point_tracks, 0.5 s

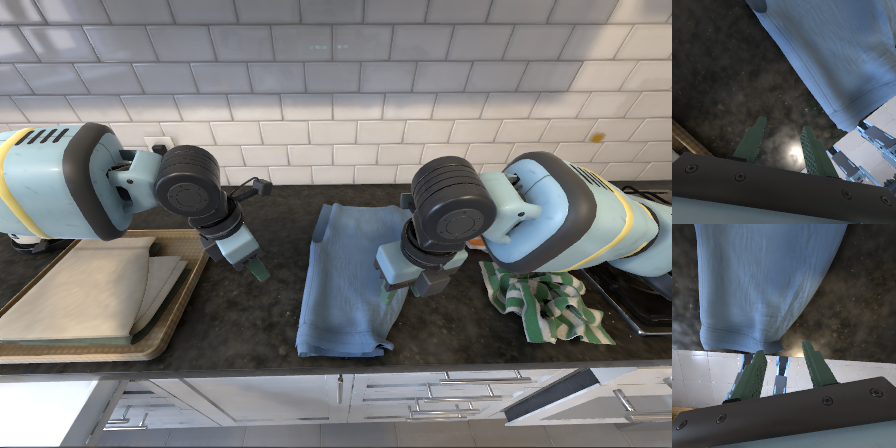R 111 115 414, -4 68 74, 95 -19 23, 47. L -152 79 472, 16 64 75, 60 53 -59, 45. Base. Head 0 42. Camera 1412, 0 -74 -67
0: (422.9, 248.9, 0.325)
1: (383.1, 296.9, 0.406)
2: (418.5, 286.7, 0.421)
10: (224.2, 223.9, 0.382)
11: (262.8, 275.3, 0.453)
12: (248.8, 253.6, 0.491)
base: (0.000, 0.000, 0.000)
head: (0.001, 0.732)

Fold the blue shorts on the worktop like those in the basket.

0: (418.2, 262.2, 0.332)
1: (380.3, 311.9, 0.405)
2: (406.5, 290.3, 0.437)
10: (238.3, 242.9, 0.375)
11: (273.3, 294.8, 0.441)
12: (264.1, 268.1, 0.484)
